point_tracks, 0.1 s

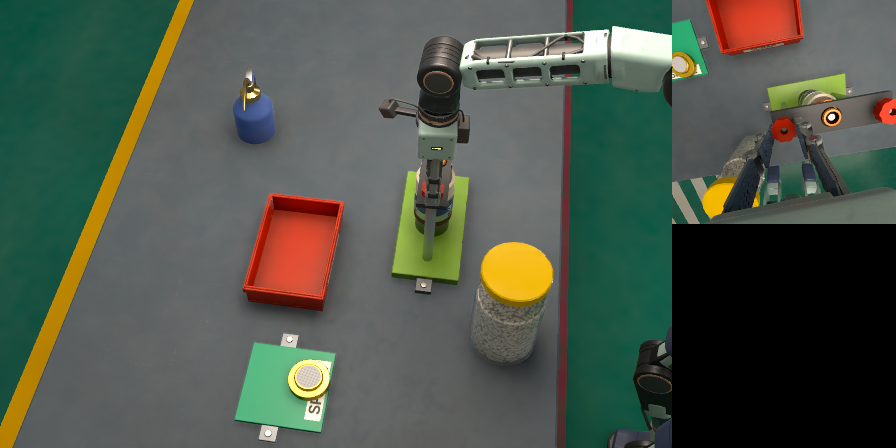R 168 -67 1503, 4 59 81, 8 -81 58, 36. Camera 1416, -4 -59 -80
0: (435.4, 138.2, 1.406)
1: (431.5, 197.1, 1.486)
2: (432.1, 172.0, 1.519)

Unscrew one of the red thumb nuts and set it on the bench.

0: (435.7, 137.8, 1.406)
1: (434.9, 188.7, 1.497)
2: (429.7, 180.6, 1.508)
